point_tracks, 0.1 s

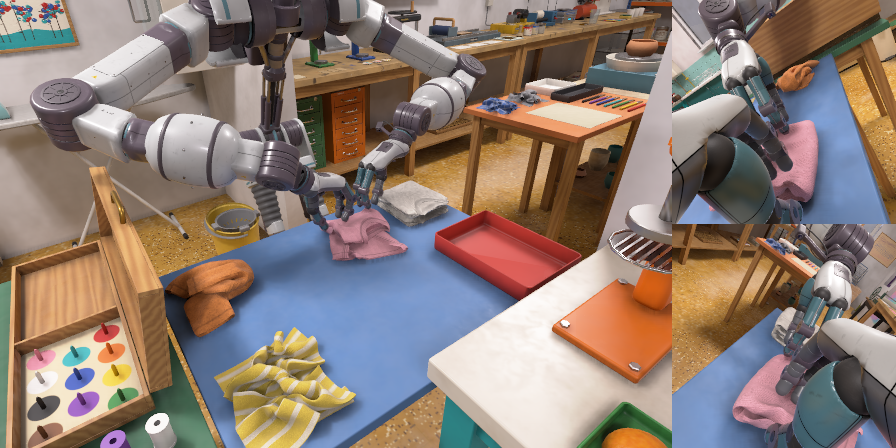R -9 -14 1045, 17 77 61, 73 -52 44, 34, tips 22 31 153, 30 85 154, 6 85 155. L 91 -67 1129, -14 94 32, 62 -17 77, 34, tips 21 -31 153, 30 -85 155, 6 -86 154. Base. Camera 585, -5 -86 -51
0: (322.3, 177.5, 0.971)
1: (323.5, 222.8, 1.033)
2: (339.3, 211.9, 1.057)
3: (0.022, 0.031, 0.153)
4: (0.030, 0.085, 0.154)
5: (0.006, 0.085, 0.155)
10: (375.7, 154.8, 1.091)
11: (373.8, 197.1, 1.150)
12: (362.7, 199.6, 1.108)
13: (0.021, -0.031, 0.153)
14: (0.030, -0.085, 0.155)
15: (0.006, -0.086, 0.154)
base: (0.000, 0.000, 0.000)

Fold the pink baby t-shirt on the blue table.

0: (324.0, 168.3, 0.961)
1: (323.2, 215.4, 1.020)
2: (340.6, 205.1, 1.044)
3: (0.022, 0.030, 0.153)
4: (0.030, 0.086, 0.154)
5: (0.006, 0.086, 0.155)
10: (376.7, 146.6, 1.071)
11: (375.5, 189.4, 1.134)
12: (363.7, 192.4, 1.093)
13: (0.021, -0.030, 0.153)
14: (0.030, -0.086, 0.155)
